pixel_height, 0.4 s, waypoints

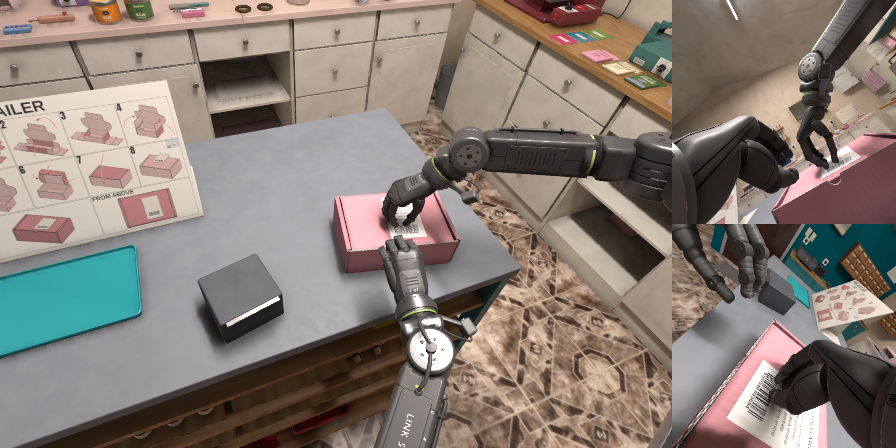R 169 595 543, 0 100 0, -100 0 -9, 9, tips 15 29 104, 18 50 105, 4 51 105, -10 52 102, -23 53 91. L 150 552 426, -5 56 83, 18 82 -54, 13, tips 12 -26 104, 17 -52 106, 4 -52 105, -10 -52 102, -23 -54 92. Base. Camera 685, 4 75 66, 100 -5 0

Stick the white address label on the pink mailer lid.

R394203088500500500502t496500500i500501500m499503502l500500500 L401252133t500500500i500499500m500500499r500500500l500500500 B500500500
